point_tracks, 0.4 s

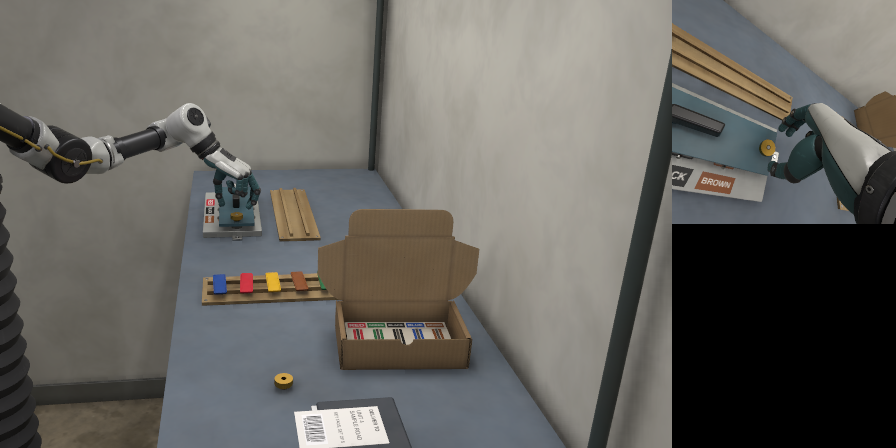R -241 -53 1641, -3 93 37, 100 4 -1, 51, tips 16 13 124, 24 79 125, 6 79 125, -10 41 64, -21 39 59. Base. Camera 652, 3 -93 -37
0: (233.7, 152.7, 1.597)
1: (220.4, 200.3, 1.642)
2: (249.7, 201.3, 1.641)
3: (0.016, 0.013, 0.124)
4: (0.024, 0.079, 0.125)
5: (0.006, 0.079, 0.125)
6: (-0.010, 0.041, 0.064)
7: (-0.021, 0.039, 0.059)
base: (0.000, 0.000, 0.000)

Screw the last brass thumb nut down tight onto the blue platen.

0: (239.3, 160.8, 1.499)
1: (226.1, 210.3, 1.549)
2: (254.7, 213.3, 1.537)
3: (0.016, 0.015, 0.124)
6: (-0.010, 0.040, 0.066)
base: (0.000, 0.000, -0.001)
